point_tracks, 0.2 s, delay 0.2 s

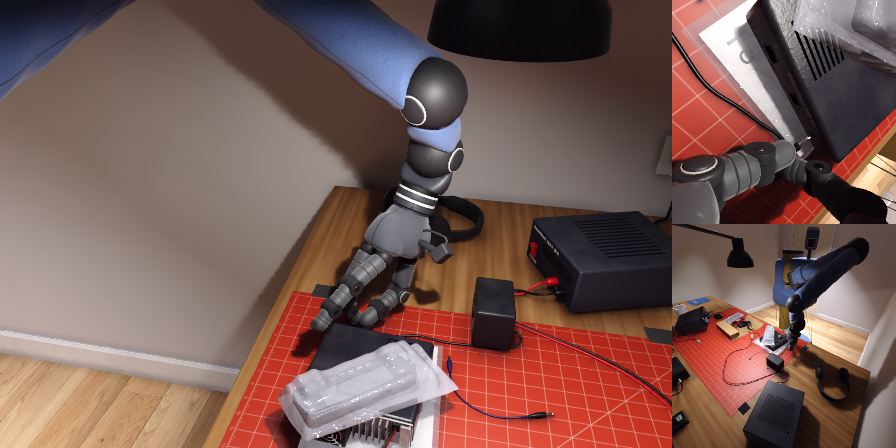R 45 140 836, -35 92 20, -70 -12 -70, 37, tips 0 -2 170, 15 109 168, -15 6 174. Camera 571, 0 -87 -50
0: (395.7, 244.1, 0.813)
1: (377.9, 317.4, 0.856)
2: (352.6, 317.4, 0.816)
3: (0.000, -0.002, 0.170)
4: (0.015, 0.109, 0.168)
5: (-0.015, 0.006, 0.174)

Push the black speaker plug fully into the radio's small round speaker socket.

0: (395.6, 244.1, 0.813)
1: (374.7, 317.4, 0.851)
2: (356.0, 317.4, 0.822)
3: (0.000, 0.006, 0.166)
5: (-0.015, -0.006, 0.166)
